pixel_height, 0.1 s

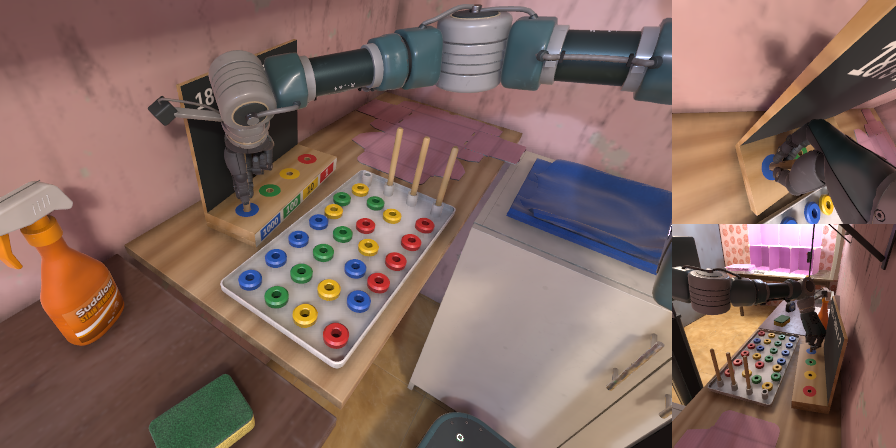R -136 389 522, 3 99 -15, -21 15 97, 4, tips 15 34 124, 23 51 125, 6 55 125, -10 43 56, -22 41 51. Camera 457, 4 65 76, 100 -6 0

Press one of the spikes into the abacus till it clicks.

R246201050500500499496t501509498i499498499m500498499r500500500l501499501
